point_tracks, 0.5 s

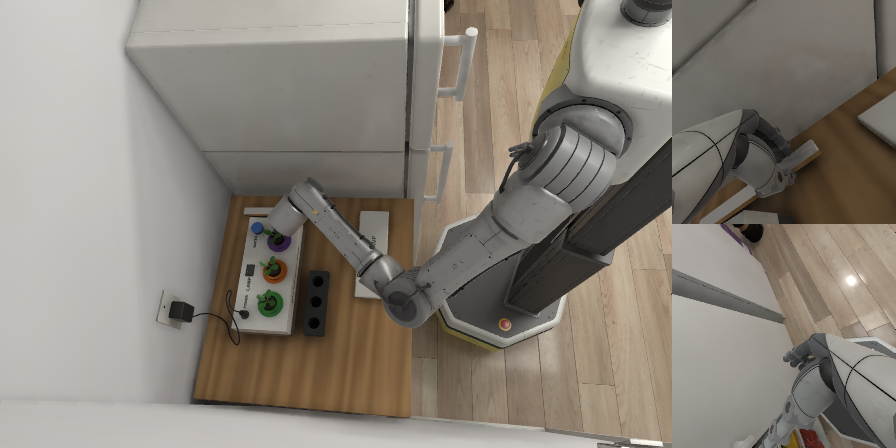R 556 -220 1374, -91 27 32, 27 -21 94, 104, tips 9 -10 133, 25 112 135, 7 113 135, -11 113 131. L -62 -38 1264, 12 39 91, -8 92 -38, 16, tips 16 -35 134, 26 -67 135, 7 -67 135, -11 -47 60. Base. Camera 2046, -13 -38 -92
0: (556.2, 138.7, 1.335)
1: (517.0, 153.1, 1.316)
2: (512.7, 150.6, 1.432)
3: (0.009, -0.010, 0.133)
4: (0.025, 0.112, 0.135)
5: (0.007, 0.113, 0.135)
6: (-0.011, 0.113, 0.131)
10: (305.3, 190.4, 1.155)
11: (312.5, 215.2, 1.258)
12: (313.7, 203.8, 1.271)
13: (0.016, -0.035, 0.134)
14: (0.026, -0.067, 0.135)
15: (0.007, -0.067, 0.135)
16: (-0.011, -0.047, 0.060)
base: (0.000, 0.000, 0.000)

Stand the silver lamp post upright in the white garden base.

0: (556.3, 138.8, 1.335)
1: (517.1, 153.1, 1.316)
2: (512.8, 150.6, 1.432)
10: (295.6, 193.4, 1.064)
11: (303.4, 205.4, 1.182)
12: (302.9, 197.7, 1.184)
13: (0.020, -0.068, 0.119)
14: (0.023, -0.050, 0.129)
15: (0.006, -0.050, 0.127)
16: (-0.011, -0.046, 0.060)
